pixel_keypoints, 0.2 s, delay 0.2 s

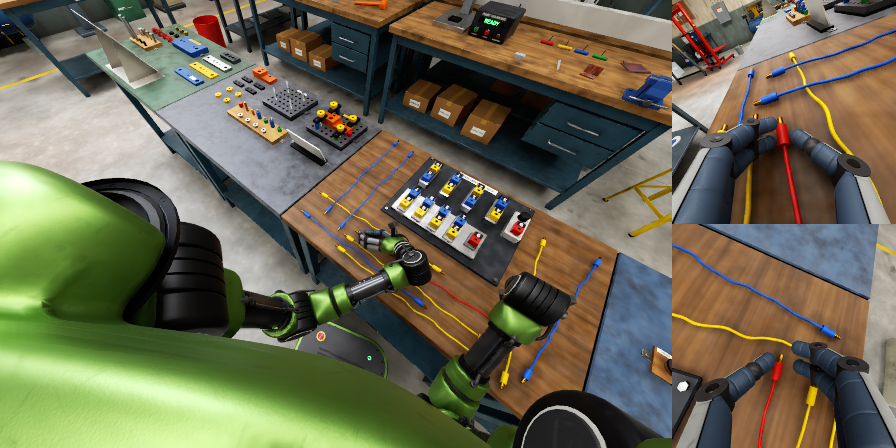R 488 252 584, 44 73 53, -30 67 -67, 18, tips 0 -18 145, 12 17 147, -12 17 147. L 103 37 793, -71 -25 66, 70 -33 63, 14, tips 0 15 145, 12 -16 146, -12 -16 146. Base. Head 22 59. Camera 719, 0 -51 -86

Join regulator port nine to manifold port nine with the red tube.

R685604501683630505687655496t500500500i500500500m500500500 L558531504530514500526517508t500496501i500505500m500505500 B500500500
